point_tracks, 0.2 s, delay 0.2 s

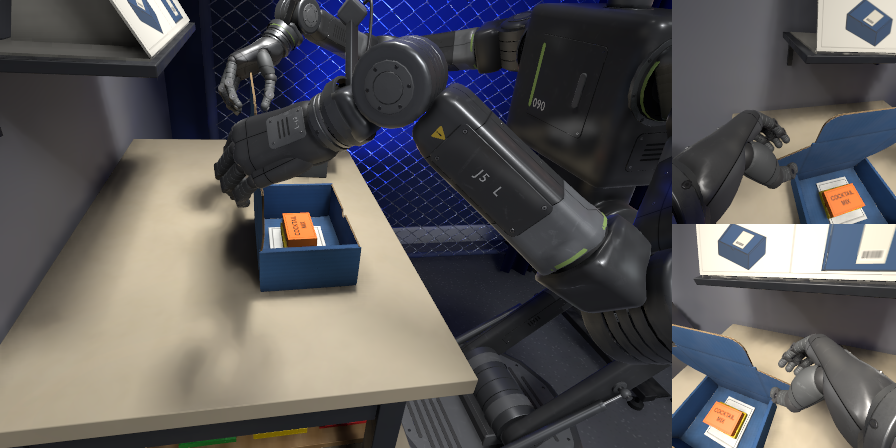R -156 -221 776, 9 98 -15, -97 5 -24, 33, tips 15 23 124, 21 71 125, 4 71 126, -12 71 121, -27 74 109. L -90 -64 520, -22 33 92, 96 -8 26, 33, tips 15 -23 124, 21 -71 125, 4 -71 125, -13 -71 121, -28 -73 109. Base. Camera 1234, 8 -86 -50
0: (246.2, 42.3, 0.794)
1: (264.7, 102.6, 0.782)
2: (235.3, 102.2, 0.769)
3: (0.015, 0.023, 0.124)
4: (0.021, 0.071, 0.125)
5: (0.004, 0.071, 0.126)
6: (-0.012, 0.071, 0.121)
7: (-0.027, 0.074, 0.109)
10: (269.9, 115.7, 0.410)
11: (283.2, 169.8, 0.527)
12: (240.2, 171.9, 0.513)
13: (0.015, -0.023, 0.124)
14: (0.021, -0.071, 0.125)
15: (0.004, -0.071, 0.125)
16: (-0.013, -0.071, 0.121)
17: (-0.028, -0.073, 0.109)
base: (0.000, 0.000, 0.000)

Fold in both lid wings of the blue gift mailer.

0: (247.8, 57.7, 0.789)
1: (265.8, 118.7, 0.776)
2: (236.4, 118.4, 0.764)
4: (0.021, 0.070, 0.126)
7: (-0.027, 0.073, 0.109)
10: (267.1, 132.4, 0.438)
11: (280.1, 180.2, 0.555)
12: (239.2, 182.4, 0.541)
17: (-0.028, -0.074, 0.109)
